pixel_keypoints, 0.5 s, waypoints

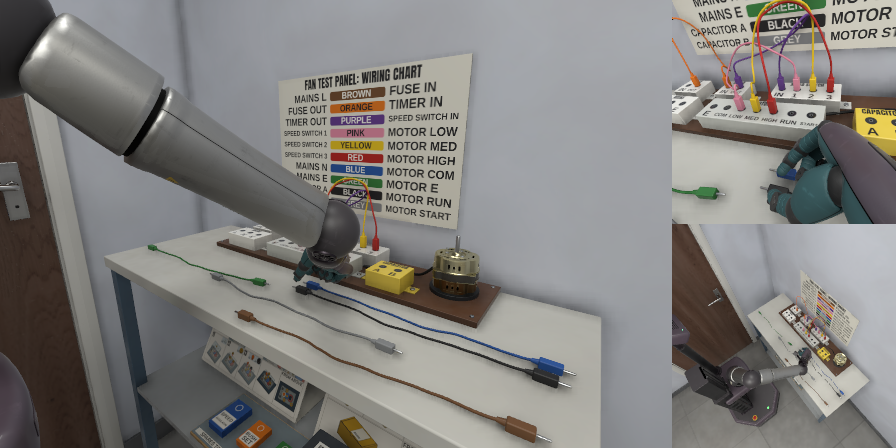R -60 95 649, -55 59 59, 61 -21 77, 8, tips 15 31 124, 15 63 125, 6 44 74, -10 40 66, -22 39 59. Base. Camera 302, 0 -97 -25

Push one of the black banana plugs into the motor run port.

R503545518466596520473590513t500500500i500500500m500500500r500500500l501500500 B500500500
